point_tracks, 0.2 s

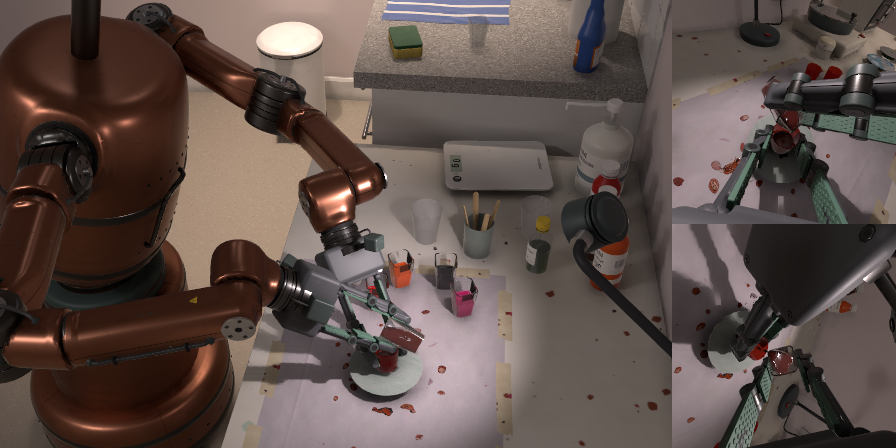R 82 163 1275, 83 35 43, 44 -89 -11, 38. L 77 202 1328, 36 93 -4, -88 33 -33, 38. Camera 1073, -4 -76 -65
0: (323.2, 303.9, 1.223)
1: (379.5, 344.3, 1.279)
2: (396.2, 311.7, 1.272)
10: (356.0, 278.5, 1.332)
11: (367.1, 354.8, 1.318)
12: (398.4, 341.1, 1.338)

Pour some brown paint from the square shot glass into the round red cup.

0: (327.0, 303.6, 1.218)
1: (380.9, 342.7, 1.278)
2: (396.8, 315.1, 1.272)
10: (356.1, 278.9, 1.333)
11: (369.9, 354.1, 1.320)
12: (396.0, 342.6, 1.336)
